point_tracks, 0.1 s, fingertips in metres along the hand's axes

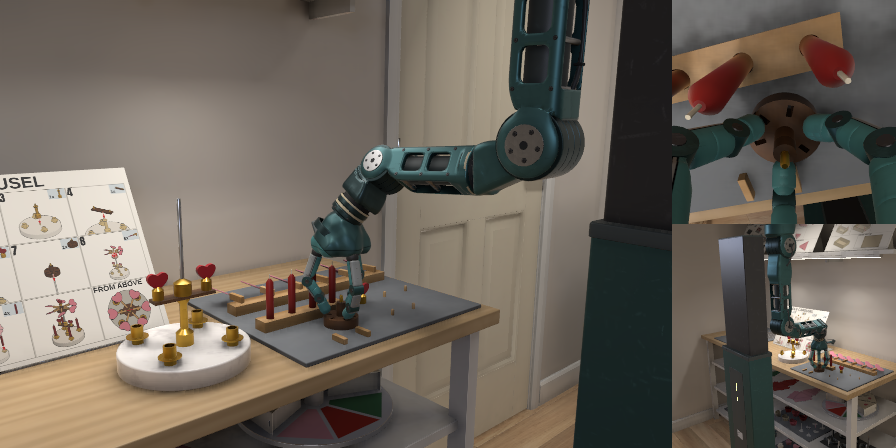R 8 139 1000, 0 98 18, 100 1 -5, 34, tips 0 -25 152, 22 13 152, -22 13 152. Base. Camera 1162, 0 -98 -18
0: (340.2, 235.5, 0.979)
1: (324.1, 304.3, 1.002)
2: (355.6, 305.0, 0.999)
3 thumb: (0.000, -0.025, 0.152)
4 index: (0.022, 0.013, 0.152)
5 middle: (-0.022, 0.013, 0.152)
base: (0.000, 0.000, 0.000)

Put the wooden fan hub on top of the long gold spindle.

0: (340.2, 235.6, 0.979)
1: (324.8, 304.4, 1.002)
2: (354.7, 305.0, 0.999)
3 thumb: (0.000, -0.023, 0.152)
4 index: (0.020, 0.012, 0.152)
5 middle: (-0.020, 0.012, 0.152)
